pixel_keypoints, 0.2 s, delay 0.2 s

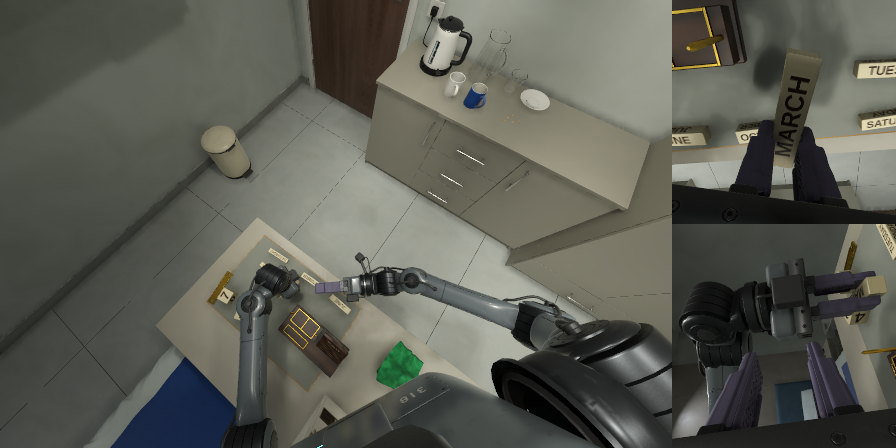R -48 197 733, -99 9 4, 6 27 96, 42. L -152 212 851, 11 30 95, -58 -76 31, 21. Base. Camera 988, 0 -36 -93

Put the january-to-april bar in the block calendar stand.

R530589499 L447583408455580420463587427
